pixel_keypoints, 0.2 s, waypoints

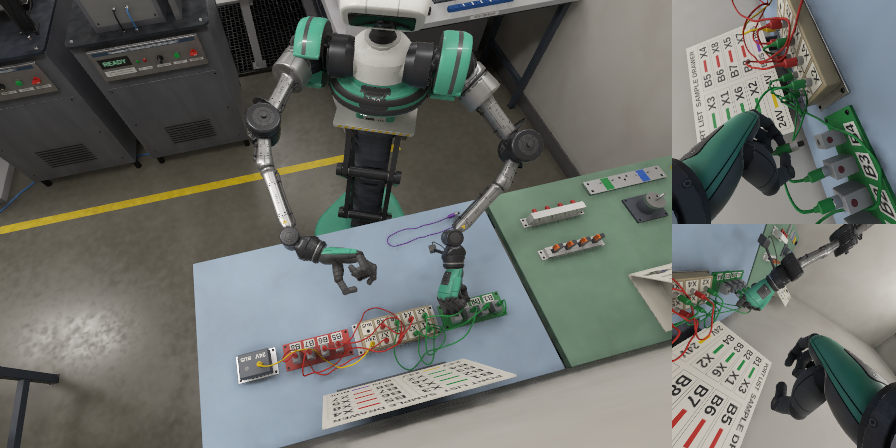R 70 161 885, 47 84 -27, 88 -43 20, 15, tips 17 26 107, 17 68 108, 6 43 74, -10 40 66, -21 39 59. L 373 259 1061, 60 78 16, 73 -62 30, 2, tips 18 -34 106, 18 -57 108, 7 -45 62, -10 -43 56, -22 -42 51. Base. Camera 2021, -3 -47 -88

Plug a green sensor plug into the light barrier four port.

R504534500520602499534590501t499499500i500500500r500500500l500500500 L602587513628631504625636506t501487494i503513492m500501501r500500500l500500500 B500500500
